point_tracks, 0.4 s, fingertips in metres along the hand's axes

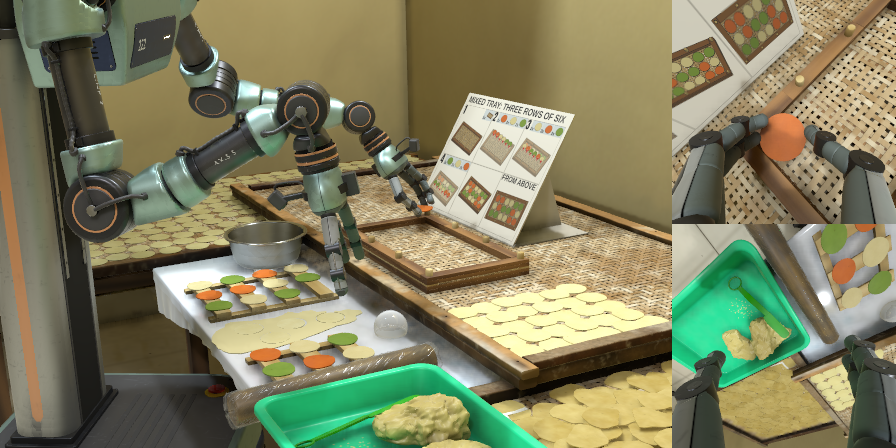R 14 61 1353, 24 94 24, 11 -27 96, 126, tips 0 -75 146, 12 74 147, -12 74 147. L 186 -42 2086, 59 80 7, -42 38 -83, 43, tips 0 31 145, 12 -25 146, -12 -33 147. Base. Camera 653, -5 -96 -27
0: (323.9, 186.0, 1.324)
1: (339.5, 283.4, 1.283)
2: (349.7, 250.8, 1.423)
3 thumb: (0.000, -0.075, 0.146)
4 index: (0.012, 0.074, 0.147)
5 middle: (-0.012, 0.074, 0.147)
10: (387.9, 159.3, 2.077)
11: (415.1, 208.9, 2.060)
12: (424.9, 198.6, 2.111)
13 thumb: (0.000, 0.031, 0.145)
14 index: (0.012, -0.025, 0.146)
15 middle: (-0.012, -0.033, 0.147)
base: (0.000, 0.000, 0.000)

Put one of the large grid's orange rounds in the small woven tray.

0: (323.9, 186.1, 1.324)
1: (339.5, 283.5, 1.283)
2: (349.7, 250.8, 1.422)
10: (387.6, 167.7, 2.082)
11: (415.8, 216.1, 2.070)
12: (423.4, 207.9, 2.110)
13 thumb: (0.000, 0.025, 0.144)
14 index: (0.012, -0.026, 0.146)
15 middle: (-0.012, -0.024, 0.145)
